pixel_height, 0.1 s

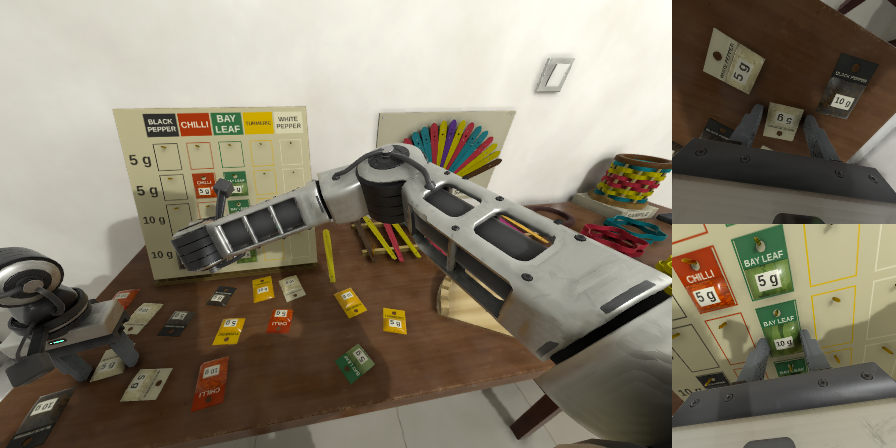R -230 276 457, -15 35 92, 99 0 16, 44. L -392 408 199, 0 100 0, -94 0 -33, 58. Base. Camera 421, 0 53 85, 100 0 0

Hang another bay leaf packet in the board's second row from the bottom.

R239220145500500500513 L106363013500500500484 B500500500
